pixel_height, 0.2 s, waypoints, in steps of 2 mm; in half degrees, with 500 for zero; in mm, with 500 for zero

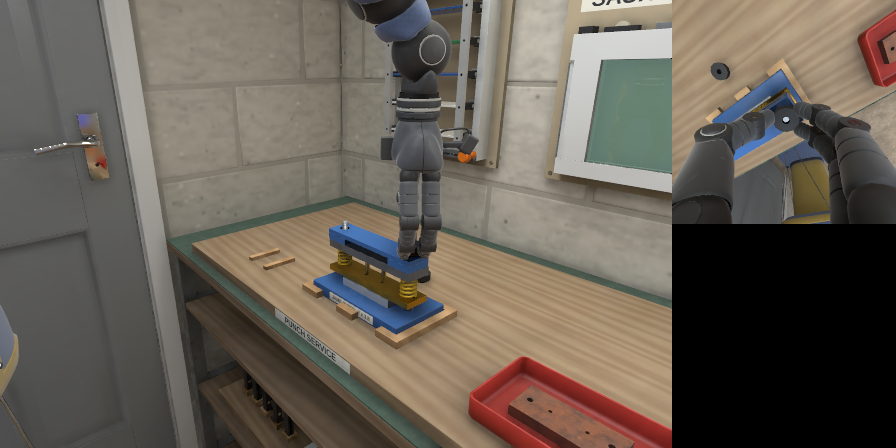R 109 248 624, -1 100 0, 0 0 -100, 23, tips 0 -23 176, 15 21 178, -15 24 178. Camera 1170, -1 34 94, 100 2 0

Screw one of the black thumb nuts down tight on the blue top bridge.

R411238461499551500485t500511496i500491498m500492498
